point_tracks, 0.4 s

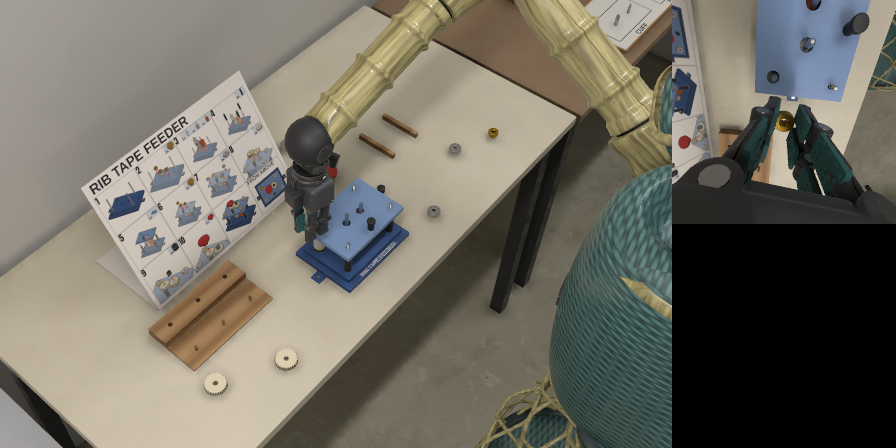R -48 2 1704, -1 63 78, 63 61 -48, 20. Base. Camera 1486, 0 -63 -78
0: (309.4, 183.1, 1.611)
1: (304.0, 218.0, 1.714)
2: (316.7, 230.5, 1.695)
base: (0.000, 0.000, 0.000)

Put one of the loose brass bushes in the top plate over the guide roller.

0: (316.9, 166.8, 1.643)
1: (312.9, 203.2, 1.745)
2: (322.5, 212.4, 1.730)
